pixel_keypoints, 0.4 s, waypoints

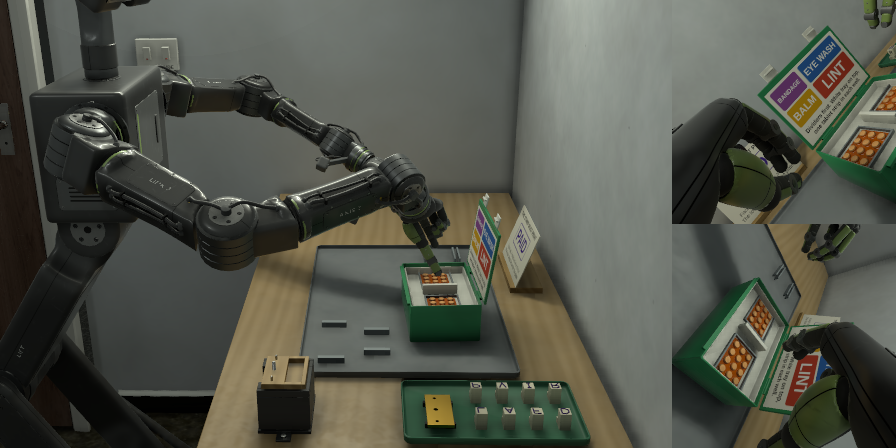R 176 58 1479, 44 83 33, 0 -37 93, 96, tips 15 -12 123, 23 105 124, 6 105 125, -10 40 66, -21 39 59. L 152 -29 1769, 43 90 5, -71 30 64, 6, tips 15 -36 125, 24 -57 125, 6 -57 125, -10 -40 66, -22 -39 59. Base. Camera 778, -2 -93 -35

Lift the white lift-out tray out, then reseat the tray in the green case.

R568465511599562519593532503t500517501i500483501m500486500r500500500l500500500 L545404500565481499572477501t500500500i499500500m500500500r500500500l500500500 B500500500
